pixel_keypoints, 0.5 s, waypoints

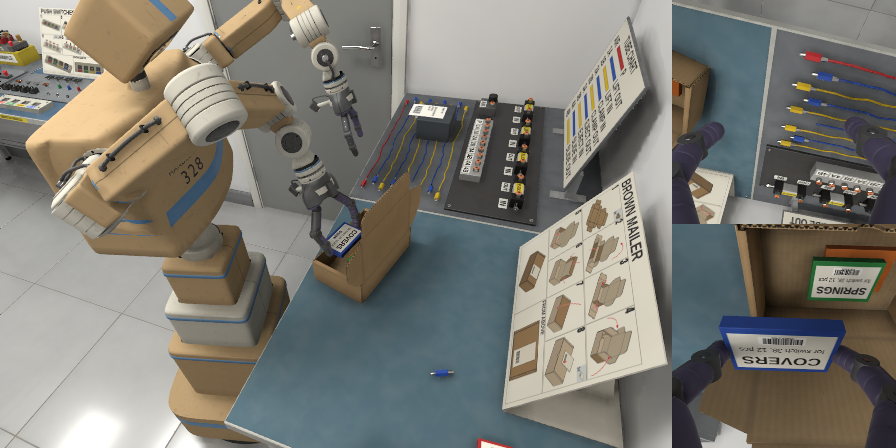R 15 25 912, 41 82 40, 61 -58 55, 79, tips 0 -50 146, 0 46 147. L 58 -224 1136, 36 78 51, 16 -59 79, 97, tips 0 57 146, 0 -56 147. Base. Camera 1643, -8 -72 -69

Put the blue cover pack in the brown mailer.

R506457591516537594537505579t500515499i500477497 L505313500523361503518391497t500500500i500500500 B500500501
